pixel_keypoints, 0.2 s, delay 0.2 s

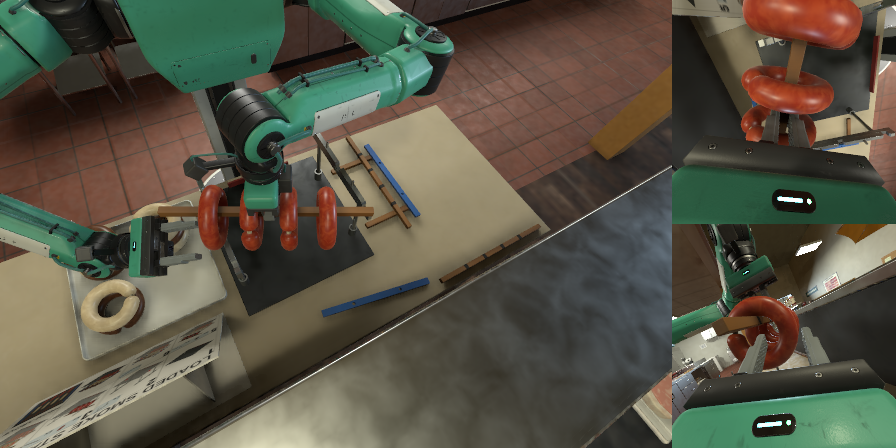R -266 31 610, 97 -14 -21, 10 97 -22, 50. L -122 -26 599, -8 47 88, -6 -88 47, 13. Base. Camera 864, 7 -47 -88

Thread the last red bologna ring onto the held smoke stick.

R266523466335488548334540541 L424409504432463498433477509 B500500500
